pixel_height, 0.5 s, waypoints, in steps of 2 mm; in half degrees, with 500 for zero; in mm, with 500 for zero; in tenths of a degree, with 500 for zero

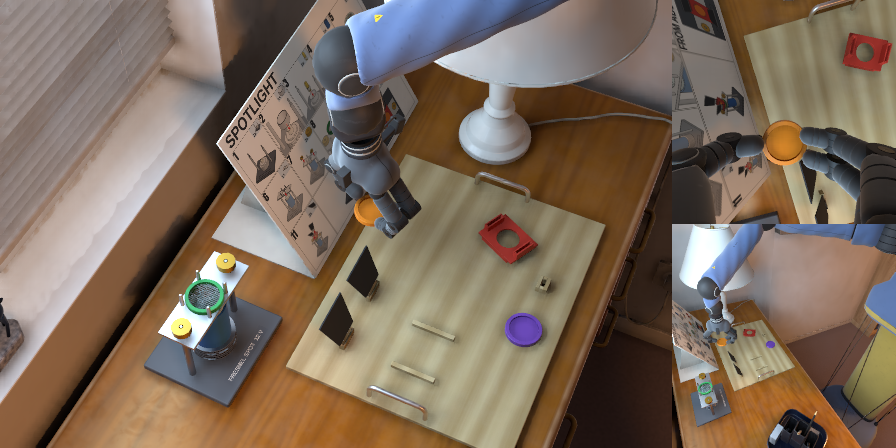R 39 1351 1003, 10 99 9, 70 -1 -71, 43, tips 0 -35 159, 15 27 159, -15 34 161. Base. Camera 2222, -1 81 58, 100 1 0

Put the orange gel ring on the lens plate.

R271239468500478498486t500505498i500500500m500493498 B500500500
